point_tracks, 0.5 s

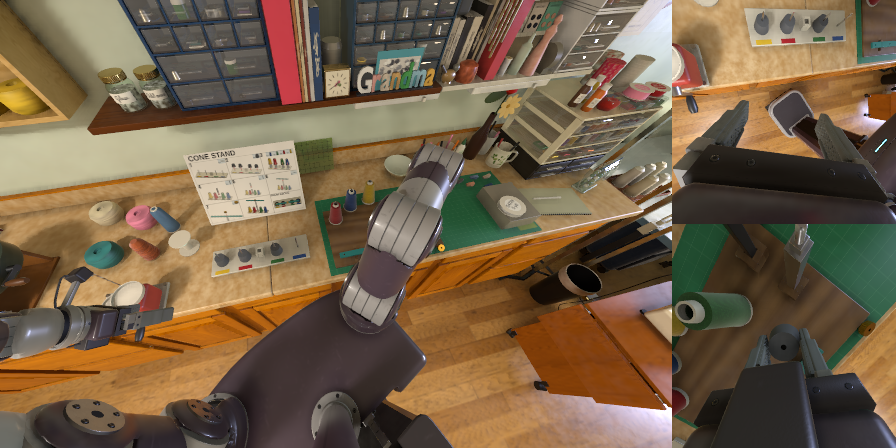R 308 -19 904, 16 32 94, 85 43 -29, 43. L -434 206 521, 25 21 95, 97 -2 -25, 94. Base. Head -38 56. Camera 826, 0 -56 -83
0: (416.7, 206.8, 0.792)
1: (403.9, 215.0, 0.913)
2: (418.7, 221.6, 0.895)
10: (80.0, 322.7, 0.408)
11: (167.5, 313.7, 0.507)
12: (130.2, 309.9, 0.535)
base: (0.000, 0.000, 0.000)
head: (-0.667, 0.978)

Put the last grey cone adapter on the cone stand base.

0: (412.0, 206.9, 0.786)
1: (400.5, 215.7, 0.906)
2: (413.1, 221.1, 0.891)
10: (80.6, 322.3, 0.408)
11: (167.9, 313.3, 0.507)
12: (130.6, 309.5, 0.535)
